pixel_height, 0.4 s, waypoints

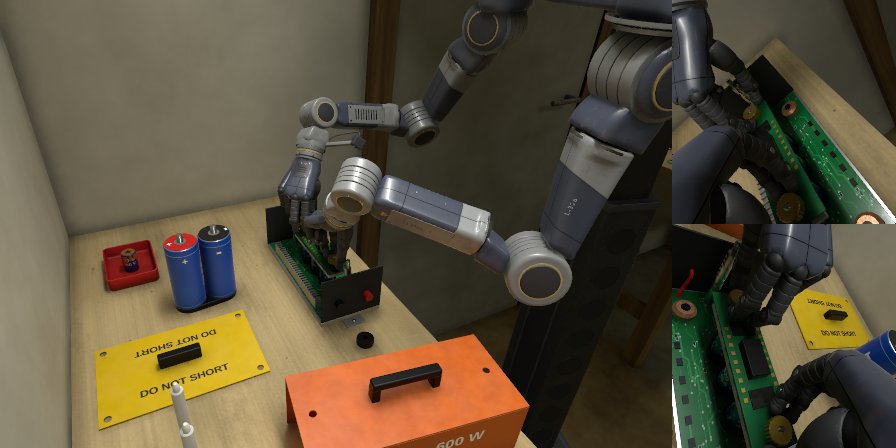R -54 516 867, -1 100 1, -31 1 -95, 25, tips 16 27 124, 24 67 125, 6 67 125, -10 42 58, -22 41 52. L 10 515 737, 1 100 0, 38 -1 -92, 24, tips 15 -27 124, 24 -66 125, 6 -67 125, -10 -43 57, -22 -42 52. Base. Camera 611, 1 51 86, 100 -3 0

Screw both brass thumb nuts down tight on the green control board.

R304221095500401499501t500500500m500500500r500499502l501499503 L334255096500402501501t500500500i500498500m500500500r500503508l501502505 B500500500
